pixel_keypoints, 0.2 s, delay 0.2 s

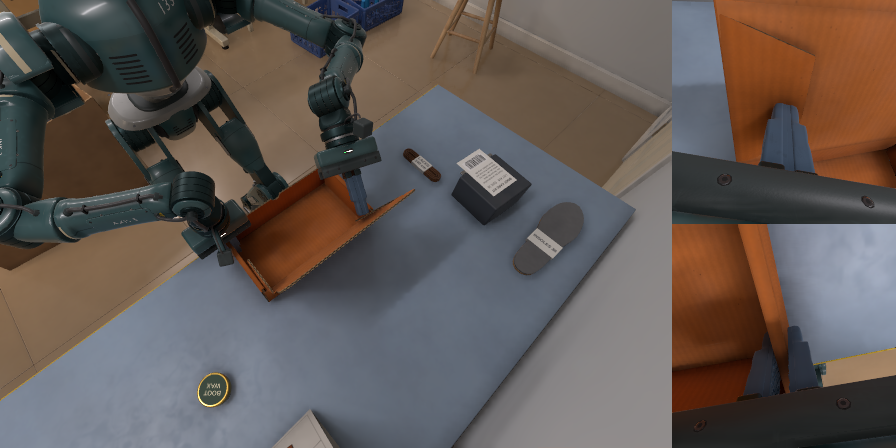R -219 55 708, 2 48 88, -76 58 -30, 9. L 48 -29 627, 29 95 14, -94 31 -16, 0. Base. Camera 1476, -1 -48 -88

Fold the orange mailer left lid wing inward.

R377495502400533500392541503 L498365514511460518520456517
